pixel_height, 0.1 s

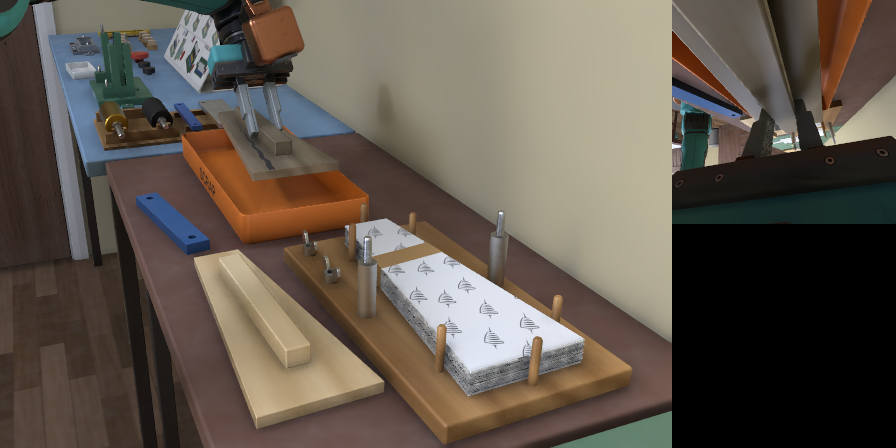R -100 295 1017, 25 76 -60, 92 0 38, 25. Camera 389, 0 40 92, 100 0 0

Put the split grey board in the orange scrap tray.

R264131086500500500476
